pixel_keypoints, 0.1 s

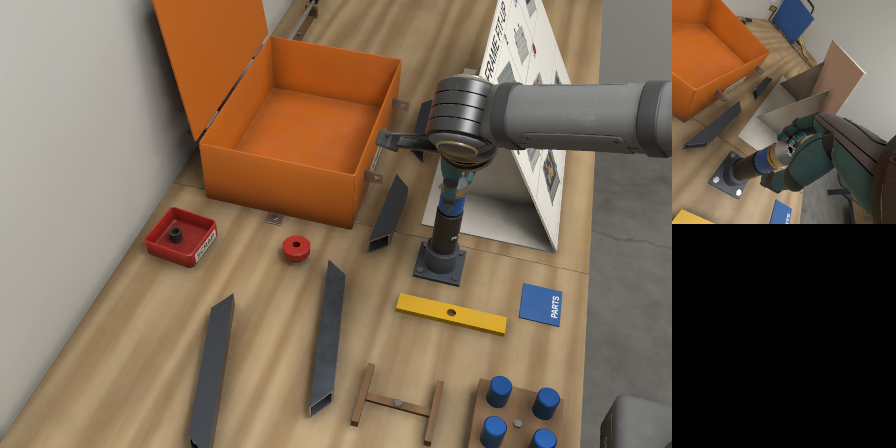R 148 -43 894, -3 70 71, 41 -64 65, 45, tips 12 10 105, 21 68 105, 5 68 105. Base. Camera 1608, 3 -70 -71

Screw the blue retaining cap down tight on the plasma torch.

R637306481613450484628406481t501501500i500500500m500500500 B500500500
